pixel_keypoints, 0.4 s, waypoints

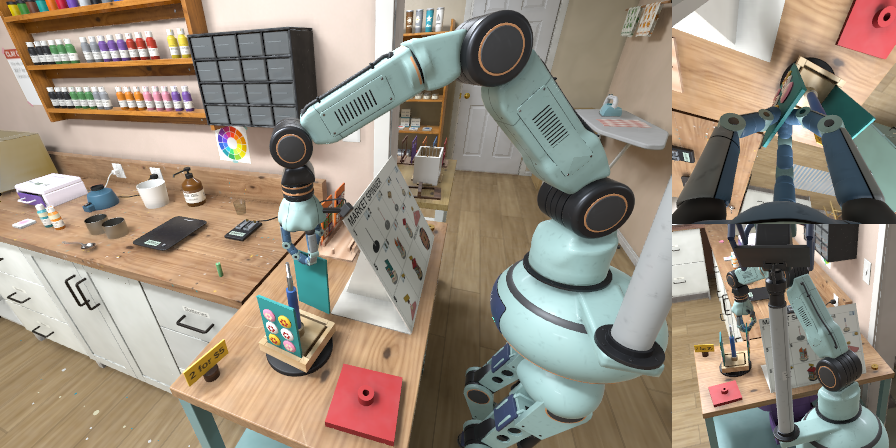R -61 73 681, 7 85 52, -54 46 -70, 1, tips 0 -12 146, 6 4 144, -5 4 146. Base. Camera 603, -5 -87 -49

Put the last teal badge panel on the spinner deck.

R460487484470555489463566480t500515492i484490488m516489488 B500500500
